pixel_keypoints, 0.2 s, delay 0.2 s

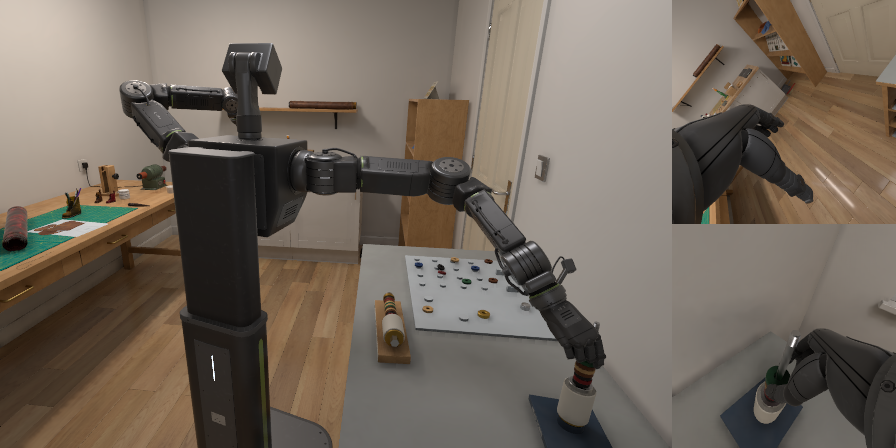R 468 247 712, 43 84 34, 16 31 -94, 17, tips 14 18 104, 13 58 105, 5 37 57, -8 35 51, -18 34 46. L -324 -293 1480, -2 95 31, -38 28 -88, 81, tips 13 10 103, 18 -89 104, 3 -89 105, -11 -90 102, -24 -88 86. Base. Camera 626, 2 -95 -31

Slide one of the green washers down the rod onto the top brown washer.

R723621501729684505746706498t500498500i500502500m500500500r499500499l500500500 L414338500408388500423383500 B500500500
